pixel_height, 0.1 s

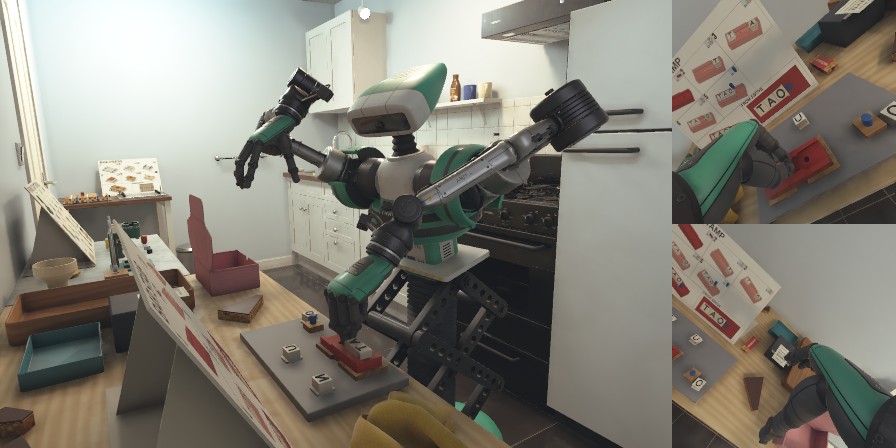R -138 81 929, 0 100 0, -81 0 -59, 96, tips 15 -12 123, 21 106 124, 4 106 125, -13 107 122, -28 104 102. L 8 318 677, -3 100 -2, 87 4 49, 0, tips 16 -40 124, 17 -51 126, 6 -43 70, -10 -40 62, -21 -39 56. Base. Camera 371, -1 19 98, 100 4 0

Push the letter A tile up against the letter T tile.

R271179290 L346334055t500495499i500503499m500500499r500499499l500500499 B500500500
